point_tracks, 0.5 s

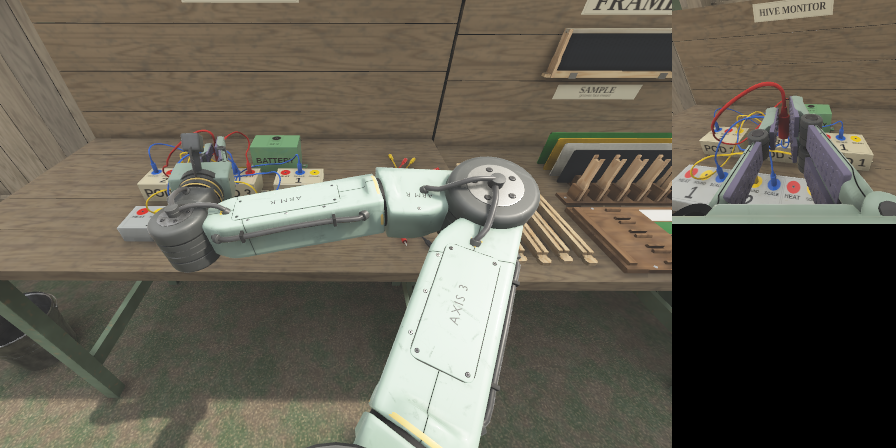R -228 -137 556, -18 -62 76, 98 -7 17, 11. Base. Head 0 40. Camera 501, 0 -77 -64
0: (203.7, 183.2, 0.465)
1: (205.5, 150.6, 0.554)
2: (222.7, 150.1, 0.559)
base: (0.000, 0.000, 0.000)
head: (0.000, 0.700)

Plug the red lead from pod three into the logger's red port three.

0: (211.0, 217.2, 0.549)
1: (225.8, 190.9, 0.652)
2: (234.9, 190.9, 0.653)
